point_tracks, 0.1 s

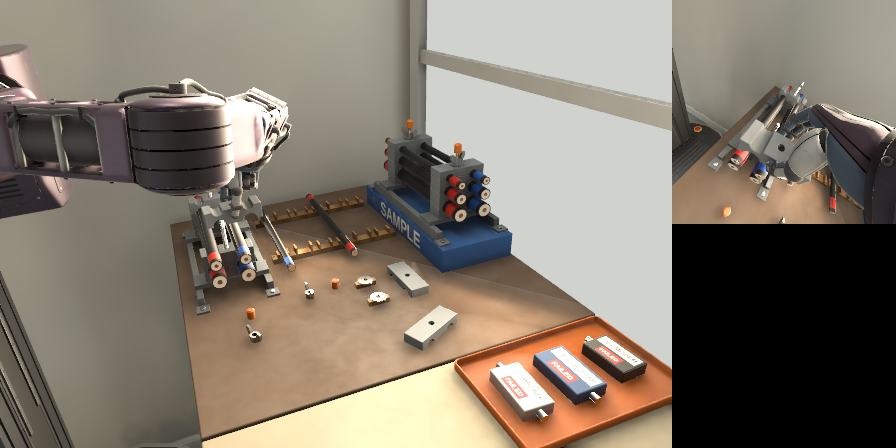R -176 -29 864, -13 92 37, -36 -39 84, 31, tips 13 17 104, 20 60 105, 6 60 105, -8 36 47, -18 35 42. Base. Camera 529, -7 -89 -44
0: (235.2, 136.5, 0.819)
1: (234.0, 211.6, 0.842)
2: (228.3, 200.7, 0.885)
3: (0.013, 0.017, 0.104)
4: (0.020, 0.060, 0.105)
5: (0.006, 0.060, 0.105)
6: (-0.008, 0.036, 0.047)
7: (-0.018, 0.035, 0.042)
base: (0.000, 0.000, 0.000)

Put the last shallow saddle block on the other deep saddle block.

0: (222.1, 122.5, 0.843)
1: (219.5, 194.2, 0.873)
2: (216.7, 187.0, 0.904)
3: (0.015, 0.034, 0.100)
4: (0.019, 0.051, 0.103)
5: (0.005, 0.051, 0.102)
6: (-0.008, 0.036, 0.046)
7: (-0.018, 0.034, 0.043)
